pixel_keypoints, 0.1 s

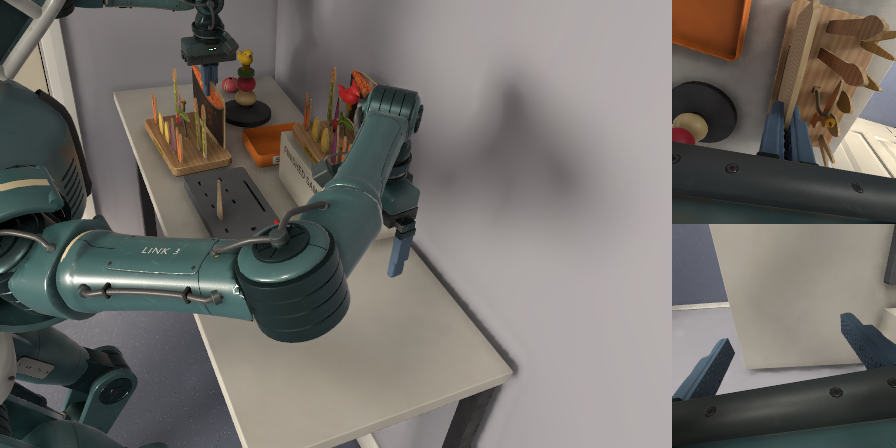R 48 27 855, -10 78 62, -56 -56 61, 110. L -291 -310 1373, -10 78 61, -86 24 -45, 3. Base. Camera 783, 10 -78 -62

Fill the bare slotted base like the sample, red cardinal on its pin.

R544423500 L372226502371302503378300501 B500500500
